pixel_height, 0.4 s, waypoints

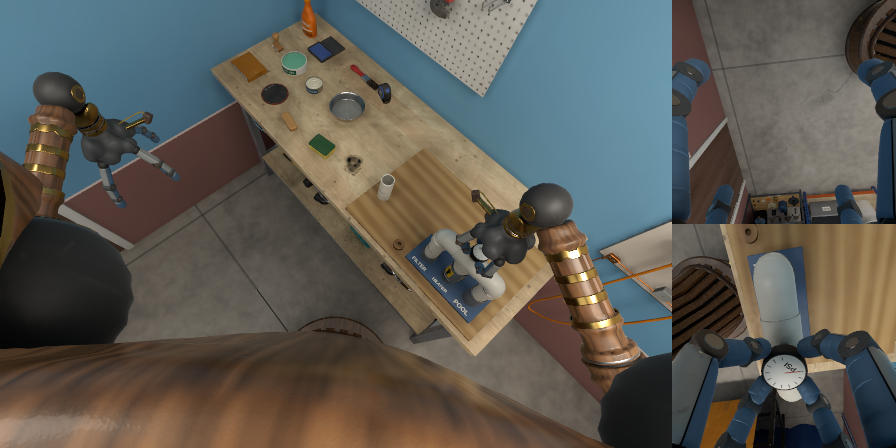R 382 808 259, 0 100 0, 97 0 -24, 47, tips 0 -33 179, 34 0 179, 0 34 179, -33 0 179. L -563 785 500, 0 100 0, 98 0 -20, 195, tips 0 110 179, 110 0 179, 0 -110 179, -110 0 179. Base. Camera 1092, 0 92 39, 100 0 0

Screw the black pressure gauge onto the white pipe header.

R480251284500500500506t500495499i505501499m499505499r494500499 L138168307500500500500 B500500500
